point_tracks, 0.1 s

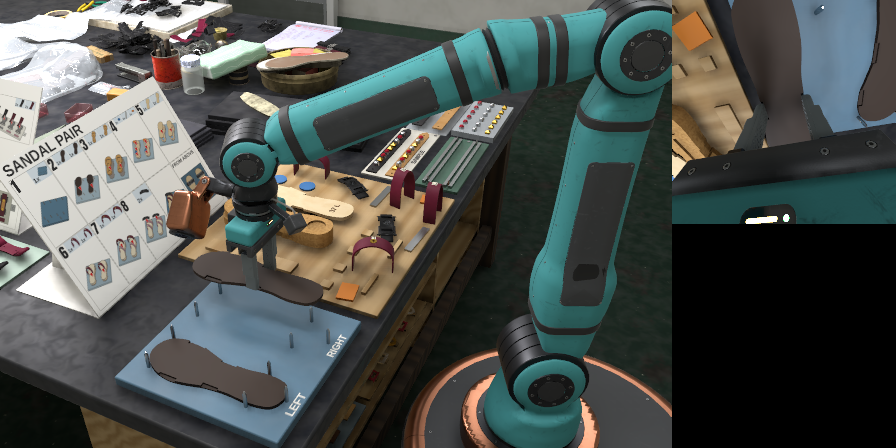R -124 80 1163, 1 83 56, -44 51 -74, 45. Camera 805, -1 -83 -55
0: (255.0, 210.7, 1.096)
1: (270.3, 260.7, 1.187)
2: (249.8, 282.7, 1.139)

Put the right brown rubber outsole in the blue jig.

0: (258.2, 229.5, 1.081)
1: (272.4, 280.3, 1.169)
2: (253.9, 300.9, 1.125)
